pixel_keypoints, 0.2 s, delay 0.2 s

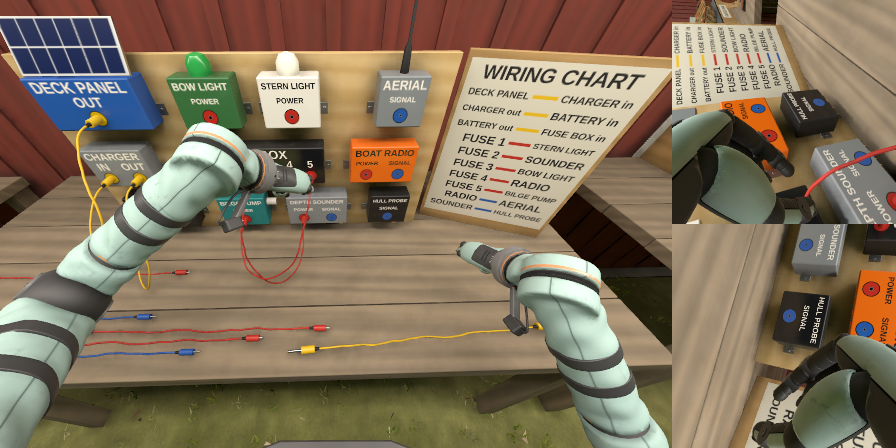R 295 72 513, 50 16 85, -71 -50 51, 12, tips 13 22 104, 13 57 105, 5 37 63. L -83 -63 493, -14 8 99, -98 13 -15, 12, tips 13 -22 104, 13 -57 105, 6 -36 62. Base. Head 0 36. Camera 561, 0 -72 -70

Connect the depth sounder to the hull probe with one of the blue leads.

R637545500643555503631544497t500500500i500500500m500500499 L435475350426493375443487386t500500500i500500500m500500500 B500500500 E499499
